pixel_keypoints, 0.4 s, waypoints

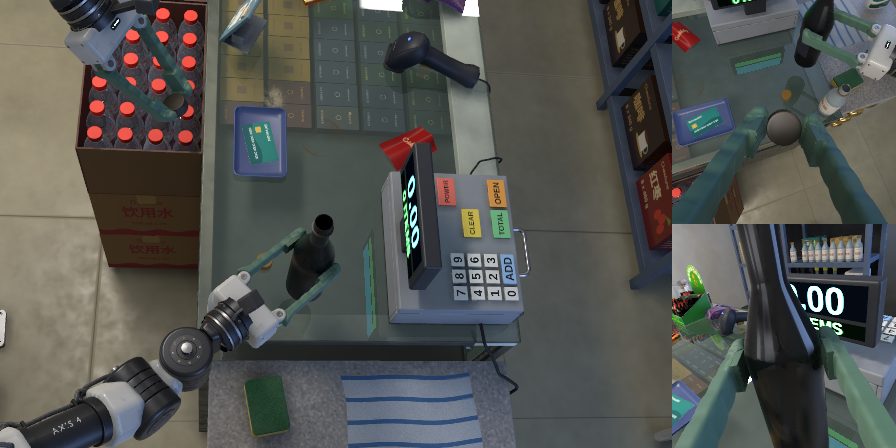R -34 49 1241, 69 -56 46, 69 69 -21, 60. L -228 -172 1129, 48 58 66, -41 81 -41, 30. Camera 2309, 15 -39 -91

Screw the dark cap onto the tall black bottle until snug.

R347559505393466502424512501 L278219499331321504338304493
